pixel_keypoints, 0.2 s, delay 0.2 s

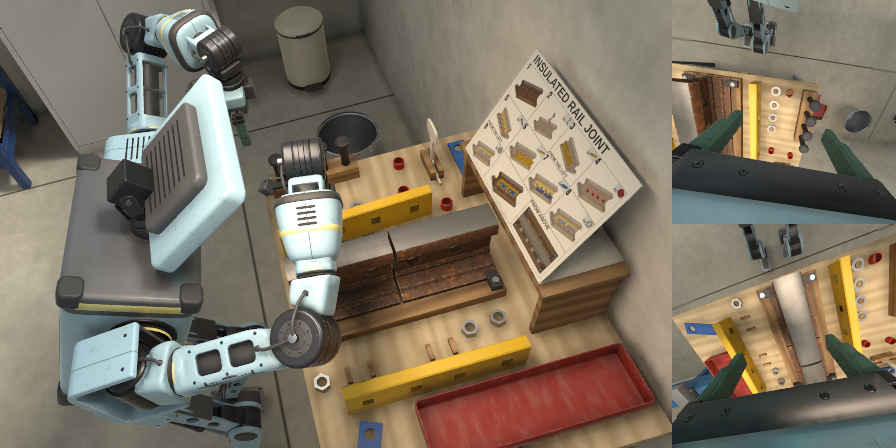R -31 9 1200, 12 59 80, -15 -78 61, 110. L -213 -236 1376, 13 60 79, -15 -78 61, 110. Base. Camera 1316, -12 -60 -79

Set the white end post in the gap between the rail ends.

R477449501490544501481469501 L397288501408321501411377501 B604497530
